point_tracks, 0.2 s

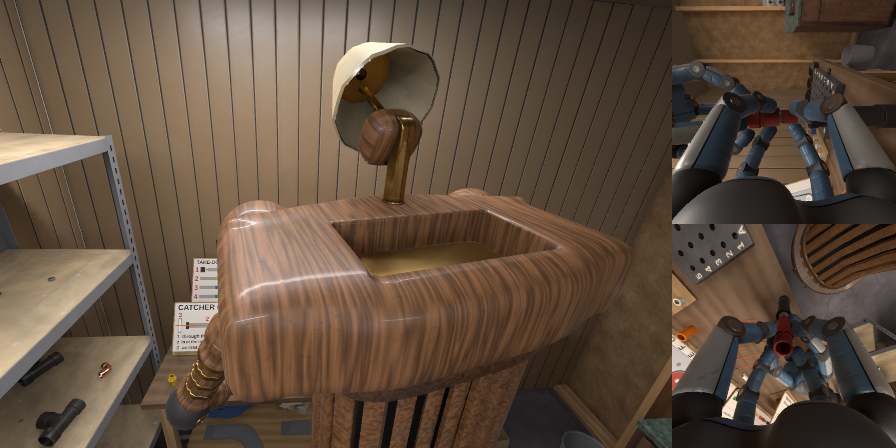R 25 461 1206, -5 92 39, -92 11 -38, 37, tips 0 -28 179, 29 0 178, 0 29 179, -28 0 179. L 13 520 1230, 100 2 8, 1 93 -37, 34, tips 0 24 178, 28 1 178, 0 -30 178, -23 -1 178. Base. Camera 1127, 5 -92 -39
0: (343.4, 318.2, 1.159)
1: (348.3, 341.3, 1.217)
2: (334.7, 345.2, 1.195)
3: (0.000, -0.028, 0.179)
4: (0.029, 0.000, 0.178)
5: (0.000, 0.029, 0.179)
6: (-0.028, 0.000, 0.179)
10: (307.4, 356.5, 1.220)
11: (338.4, 363.6, 1.220)
12: (338.1, 348.6, 1.240)
13: (0.000, 0.024, 0.178)
14: (0.028, 0.001, 0.178)
15: (0.000, -0.030, 0.178)
16: (-0.023, -0.001, 0.178)
base: (0.000, 0.000, 0.000)

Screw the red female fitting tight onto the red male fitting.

0: (343.3, 318.0, 1.159)
1: (346.1, 339.0, 1.226)
2: (336.6, 347.2, 1.185)
4: (0.028, 0.000, 0.178)
6: (-0.029, 0.000, 0.179)
10: (307.3, 356.6, 1.220)
11: (338.2, 361.5, 1.223)
12: (338.0, 350.7, 1.238)
13: (-0.002, 0.016, 0.174)
14: (0.019, -0.005, 0.174)
15: (0.004, -0.020, 0.174)
16: (-0.009, 0.008, 0.170)
